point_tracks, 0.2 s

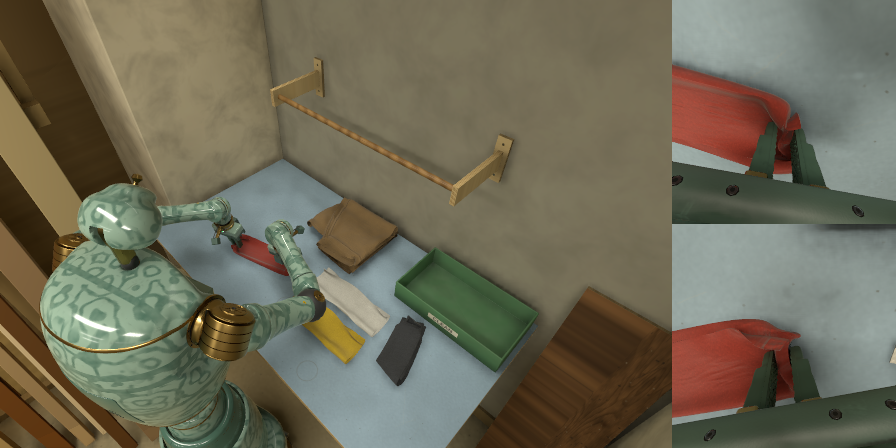R -173 149 1480, 6 57 82, 88 35 -31, 16. L -385 75 1561, 14 61 78, -88 -28 37, 16. Base. Camera 1158, -2 -71 -70
0: (282.8, 246.2, 1.382)
1: (284.1, 261.5, 1.486)
2: (292.4, 265.2, 1.474)
10: (225.3, 223.7, 1.467)
11: (232.5, 241.0, 1.568)
12: (239.9, 243.7, 1.554)
base: (0.000, 0.000, 0.000)

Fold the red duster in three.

0: (281.9, 246.3, 1.388)
1: (284.1, 262.0, 1.490)
2: (291.1, 265.1, 1.480)
10: (226.5, 225.1, 1.468)
11: (234.1, 242.3, 1.568)
12: (240.3, 244.7, 1.557)
